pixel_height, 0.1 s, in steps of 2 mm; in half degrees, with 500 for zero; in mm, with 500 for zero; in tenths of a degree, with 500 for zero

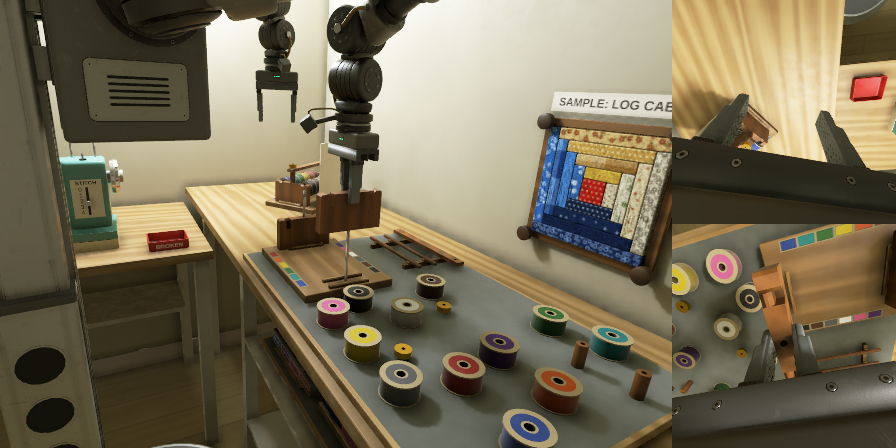R 35 191 773, 1 100 -1, -46 1 89, 19. L -160 81 1182, 0 100 0, -99 0 -15, 76. Base. Camera 1206, 1 31 95, 100 -4 0

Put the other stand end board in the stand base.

R348217485500500500481 L276117562 B500500500
